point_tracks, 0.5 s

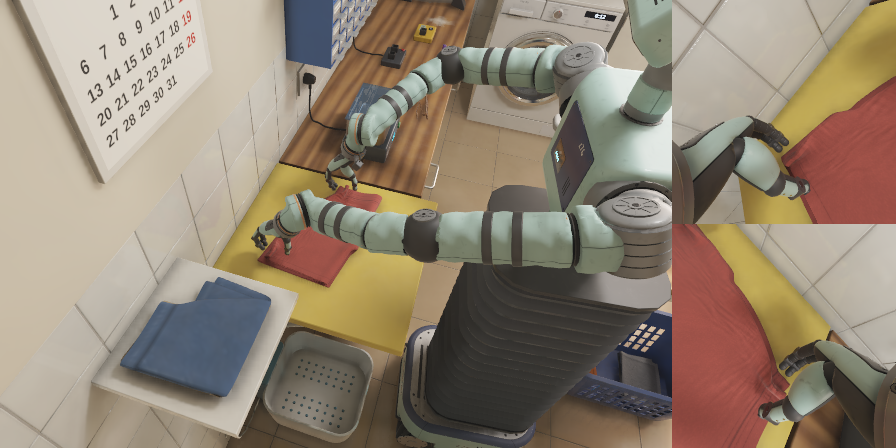R 23 -104 1271, 25 72 64, -89 -9 45, 50, tips 13 8 105, 18 71 105, 4 71 105. L -149 58 1121, 3 68 73, 92 26 -28, 50, tips 13 -8 105, 18 -71 105, 4 -71 105. Base. Camera 1810, 4 -66 -75
0: (332.0, 149.9, 1.194)
1: (354.6, 186.2, 1.255)
2: (331.9, 184.9, 1.287)
3: (0.013, 0.008, 0.105)
4: (0.018, 0.071, 0.105)
5: (0.004, 0.071, 0.105)
10: (267.7, 212.4, 1.033)
11: (287.3, 250.5, 1.111)
12: (261.9, 242.7, 1.131)
13: (0.013, -0.008, 0.105)
14: (0.018, -0.071, 0.105)
15: (0.004, -0.071, 0.105)
base: (0.000, 0.000, 0.000)

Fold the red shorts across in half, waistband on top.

0: (332.7, 141.7, 1.173)
1: (352.5, 178.7, 1.244)
2: (328.4, 177.0, 1.267)
3: (0.013, 0.007, 0.105)
4: (0.018, 0.071, 0.106)
10: (268.9, 206.1, 1.012)
11: (283.6, 244.7, 1.096)
12: (257.7, 234.8, 1.110)
14: (0.018, -0.071, 0.106)
15: (0.004, -0.070, 0.105)
